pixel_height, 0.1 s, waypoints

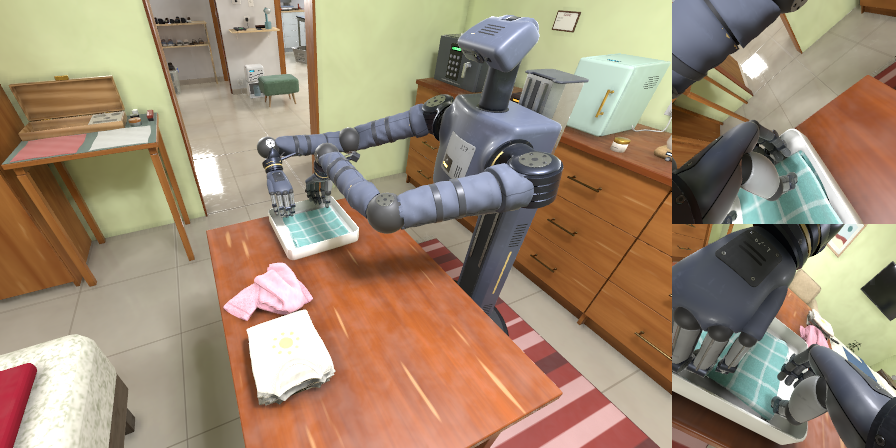R -163 626 914, 6 99 -16, 39 -17 -90, 24, tips 15 27 124, 21 66 125, 4 67 125, -13 67 122, -28 69 109. L -40 626 967, 7 99 -15, 39 -17 -91, 24, tips 15 -27 124, 21 -66 125, 4 -67 125, -13 -67 122, -28 -68 109. Base. Camera 679, 0 60 80, 100 0 0

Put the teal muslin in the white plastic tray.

R287203076503500501499t500500500i500500500m500500500r500500500l501500500 L324195077506500503500t500501501i500499500m500500500r500500500l500500500 B500500500
